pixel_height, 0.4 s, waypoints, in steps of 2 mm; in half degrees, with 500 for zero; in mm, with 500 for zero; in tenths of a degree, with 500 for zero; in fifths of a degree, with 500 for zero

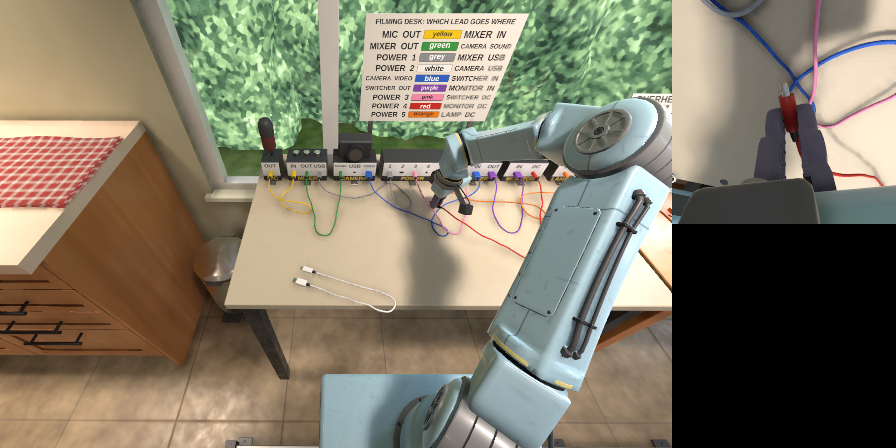R 280 584 588, -6 99 10, 85 0 52, 10. Base. Head 0 49. Camera 1469, 0 75 66, 100 0 0

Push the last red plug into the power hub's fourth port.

R430183432521557506490 B500500500 E499500
